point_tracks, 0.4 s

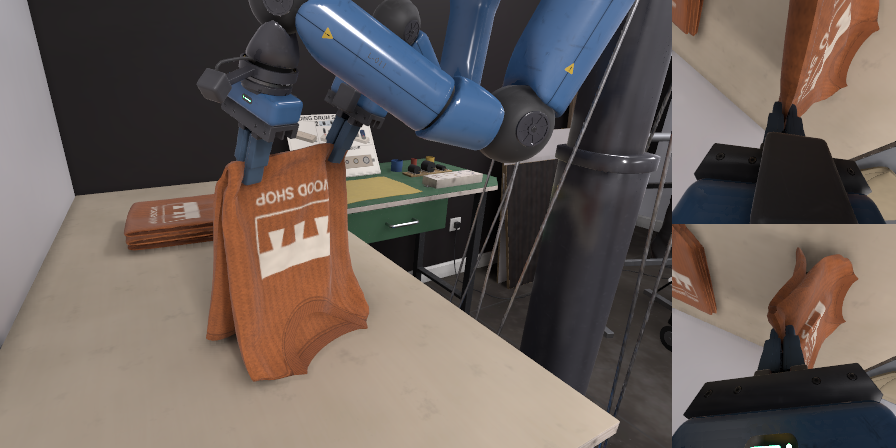R -5 -123 676, -44 82 36, 71 56 -42, 7. L -122 -73 541, -29 78 55, 72 56 -42, 8. Base. Camera 1214, 0 -94 -35
0: (363.6, 87.5, 0.633)
1: (326.4, 148.8, 0.682)
2: (337.6, 156.4, 0.671)
10: (264.1, 87.3, 0.475)
11: (254.1, 175.9, 0.535)
12: (241.8, 166.1, 0.547)
base: (0.000, 0.000, 0.000)

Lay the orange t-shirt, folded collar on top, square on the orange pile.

0: (357.1, 75.9, 0.635)
1: (316.6, 135.8, 0.679)
2: (327.0, 143.1, 0.673)
10: (275.0, 71.9, 0.462)
11: (254.1, 161.1, 0.523)
12: (241.9, 151.8, 0.529)
